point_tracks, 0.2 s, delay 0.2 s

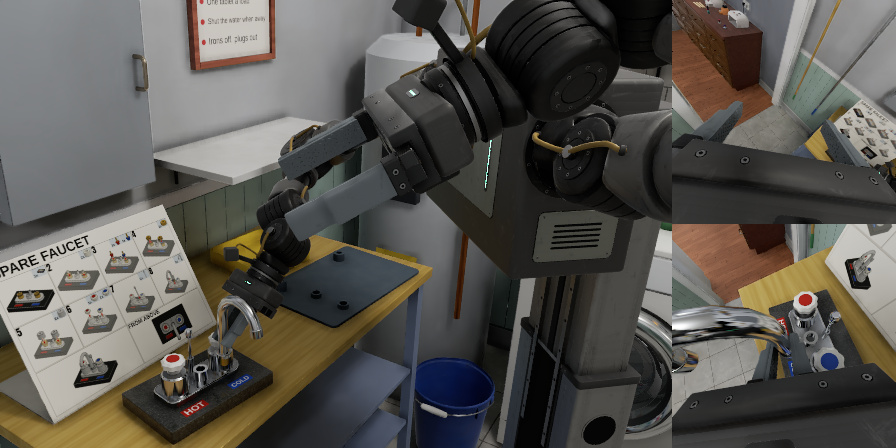R -205 208 1127, -53 83 -20, -69 -28 66, 18. L -27 -27 469, -88 46 9, -12 -41 91, 110. Base. Camera 758, 2 -93 -37
0: (259.0, 281.1, 1.150)
1: (228.9, 340.8, 1.114)
2: (217.0, 332.4, 1.139)
10: (440.9, 112.1, 0.459)
11: (294.2, 160.7, 0.528)
12: (306.5, 222.1, 0.410)
base: (0.000, 0.000, 0.000)

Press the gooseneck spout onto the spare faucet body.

0: (254.3, 280.6, 1.153)
1: (221.4, 338.2, 1.123)
2: (215.0, 333.7, 1.136)
10: (441.0, 112.2, 0.458)
11: (294.2, 160.9, 0.528)
12: (306.5, 222.4, 0.410)
